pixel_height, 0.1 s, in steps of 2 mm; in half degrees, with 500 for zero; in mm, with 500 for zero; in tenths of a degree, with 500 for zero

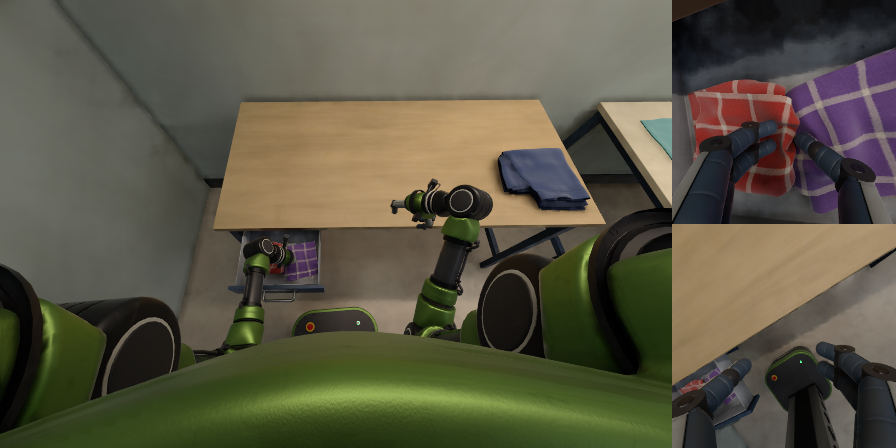R 227 674 340, -1 98 20, 90 10 -42, 70, tips 0 -44 145, 12 42 146, -12 43 147. L -220 964 297, -18 95 27, 95 24 -20, 19, tips 0 21 146, 12 -16 147, -12 -15 147. Base. Camera 1706, 0 91 42, 100 0 0

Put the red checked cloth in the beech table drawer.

R407216516500500500501t500501500i500500500m500500500 L281255384501501501498t500497499i500501500m500499500 B500500500
